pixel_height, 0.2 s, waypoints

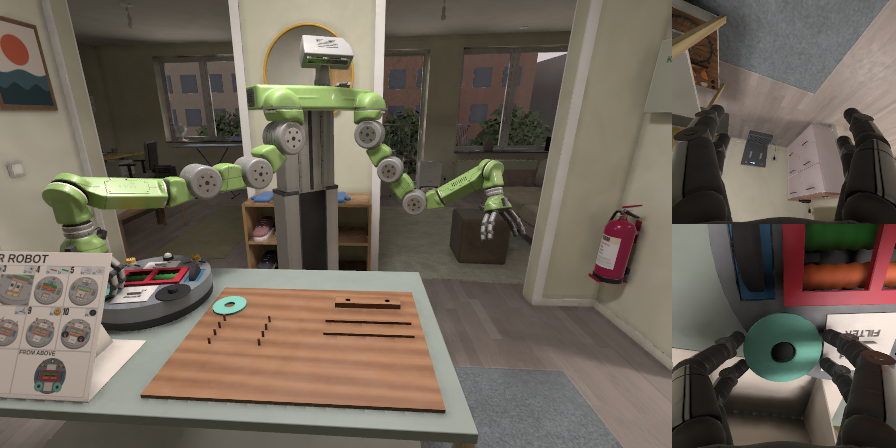R -625 414 746, 0 100 0, 99 0 11, 85, tips 19 -51 146, 18 50 147, -18 51 147, -18 -50 147. L 621 433 1154, 13 90 -42, 96 0 29, 126, tips 18 74 147, 18 -74 147, -18 -74 147, -18 74 147. Base. Camera 506, 0 31 95, 100 1 0

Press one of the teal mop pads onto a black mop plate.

R092284107500500500501t500500500i500500500m500500500r500500500 L502234073 B500500500
